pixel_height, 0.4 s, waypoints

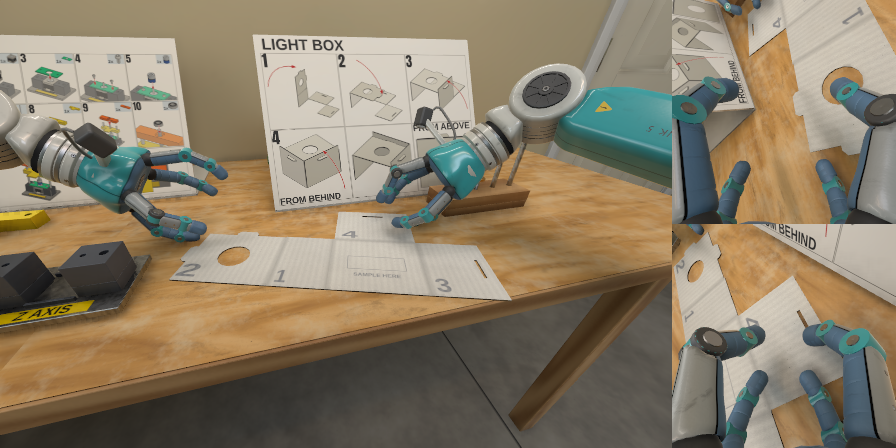R 92 185 345, -74 68 6, 68 73 11, 45, tips 0 -29 123, 29 0 123, 0 29 123, -29 0 123. L -185 166 316, 81 54 23, 26 1 -96, 95, tips 0 55 123, 54 0 123, 0 -54 123, -51 0 123. Base. Head 0 32. Camera 218, 0 53 85, 100 0 0

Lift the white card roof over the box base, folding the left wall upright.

R394211027499500500518t500500500i500500500m500518503r500500500 L213207050499500500499i500500500m500500500r493500500 B500500500
